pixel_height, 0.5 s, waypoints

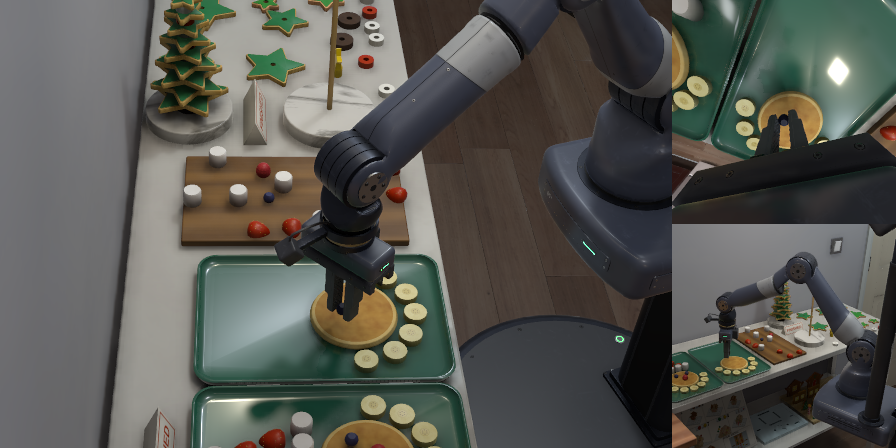R 63 1027 970, 0 100 1, -77 0 64, 15. Base. Camera 1081, 4 68 74, 100 -5 0

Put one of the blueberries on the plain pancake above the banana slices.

R342303055500500500499 B500500500
